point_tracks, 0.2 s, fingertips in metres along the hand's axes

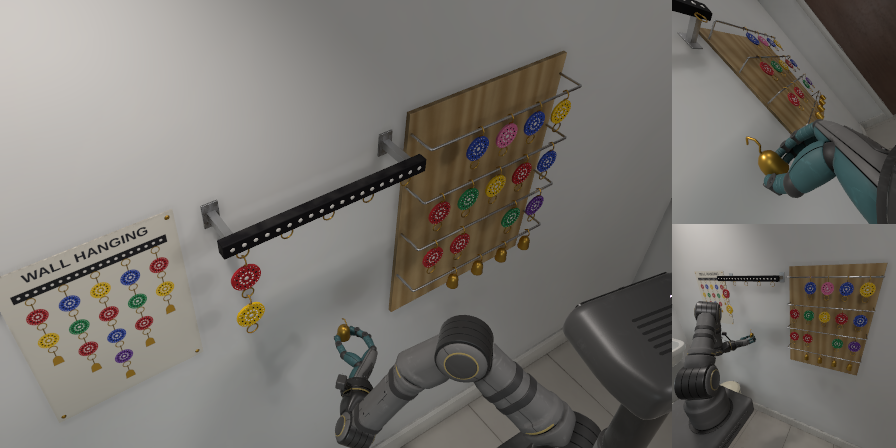R 22 237 1438, -55 -58 60, 83 -38 40, 24, tips 13 20 105, 18 56 105, 3 58 105. Base. Camera 2167, 1 -72 -69
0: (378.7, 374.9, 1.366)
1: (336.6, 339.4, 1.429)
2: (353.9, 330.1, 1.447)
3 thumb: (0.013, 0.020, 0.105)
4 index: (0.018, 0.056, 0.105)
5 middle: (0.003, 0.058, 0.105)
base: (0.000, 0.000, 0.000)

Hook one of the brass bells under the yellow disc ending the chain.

0: (351.8, 384.2, 1.324)
1: (312.5, 345.7, 1.390)
2: (324.6, 339.2, 1.402)
3 thumb: (0.013, 0.025, 0.104)
4 index: (0.018, 0.052, 0.105)
5 middle: (0.003, 0.056, 0.105)
